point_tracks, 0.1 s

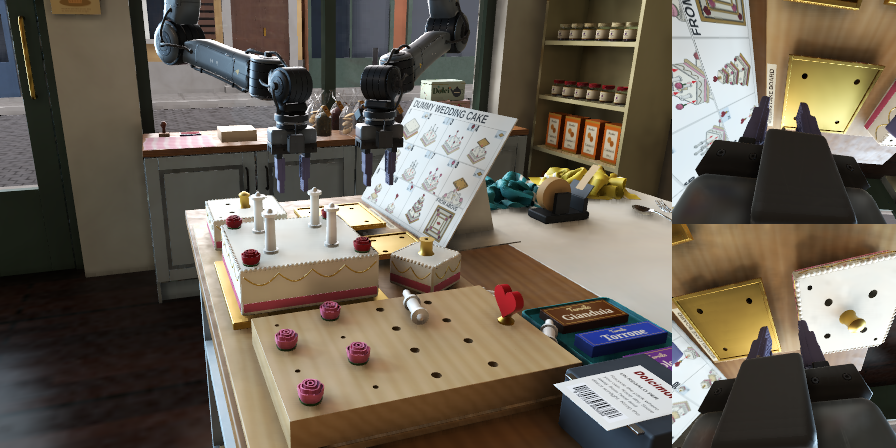R -92 -82 1199, -1 95 32, -95 9 -29, 40. L 94 -99 1249, 0 95 32, -97 8 -22, 40. Base. Camera 1182, 0 -95 -32
0: (290.7, 128.0, 1.162)
1: (305.2, 183.6, 1.208)
2: (277.8, 185.5, 1.191)
10: (378.5, 124.0, 1.211)
11: (364.3, 179.1, 1.243)
12: (390.3, 177.5, 1.256)
base: (0.000, 0.000, 0.000)

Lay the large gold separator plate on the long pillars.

0: (299.8, 134.8, 1.190)
1: (314.0, 188.7, 1.237)
2: (287.4, 190.8, 1.219)
10: (372.6, 131.2, 1.237)
11: (359.2, 185.3, 1.267)
12: (383.9, 183.2, 1.284)
